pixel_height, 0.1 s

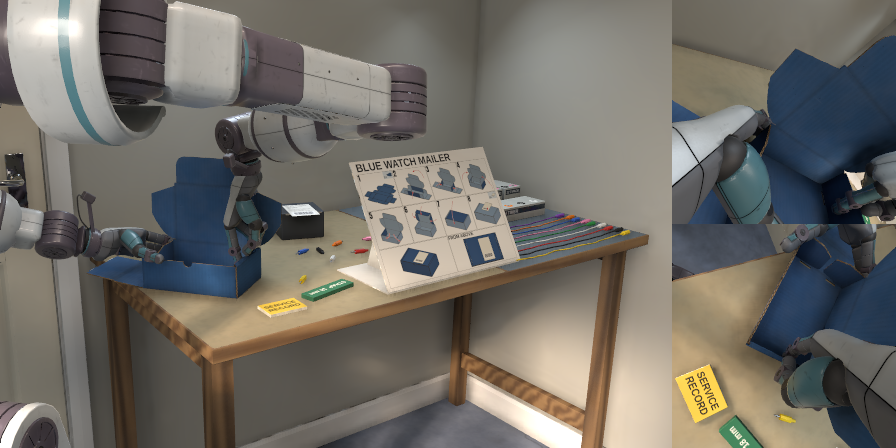R -136 463 1492, 66 74 -17, -66 67 34, 0, tips 44 95 117, 41 140 148, 7 50 80. L -356 501 1542, 94 30 -15, -9 -21 -97, 119, tips 23 34 140, 30 -149 140, 6 -149 142. Base. Camera 557, 0 26 96, 100 -1 0

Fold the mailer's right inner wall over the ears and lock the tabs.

R274250084500501500500t500500500i495480506m500500500 L174260044506502496500t479496499i500500500m500500500
